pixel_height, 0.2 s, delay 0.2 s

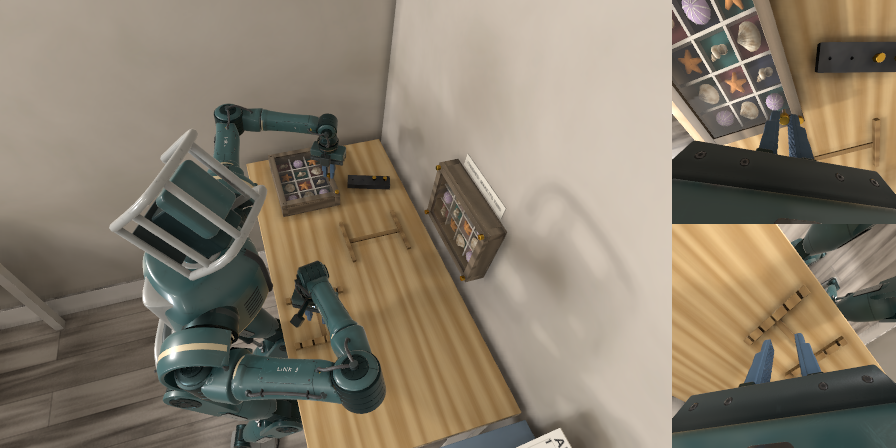R -48 1058 517, 2 100 -1, -97 2 25, 31. L -23 1056 1061, 1 100 1, 96 -1 -28, 13. Base. Camera 1180, 0 78 62, 100 0 0

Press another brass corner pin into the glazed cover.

R316316122500500500500 L299184122499523501487 B500500500
